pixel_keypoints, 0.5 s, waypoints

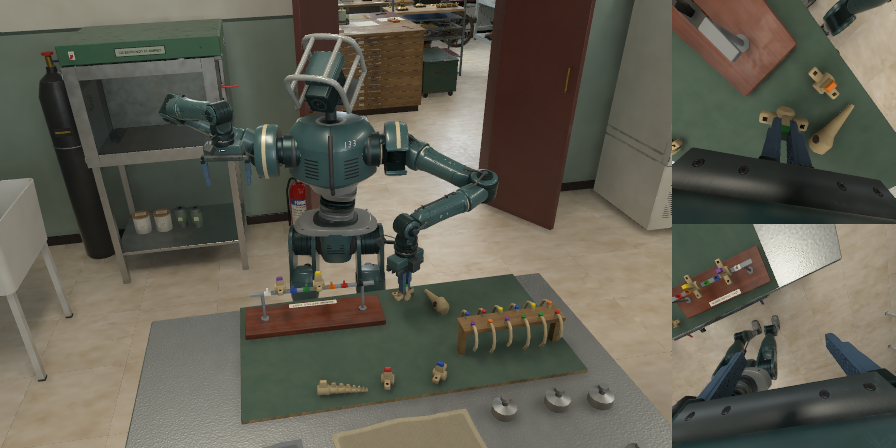R -319 -127 1611, 3 87 49, -100 2 4, 110. L 205 188 1622, 3 87 49, 75 -34 56, 9. Base. Camera 1079, -3 -87 -49

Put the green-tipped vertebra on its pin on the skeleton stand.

R387378500 L534504470536555471533560471 B500500500
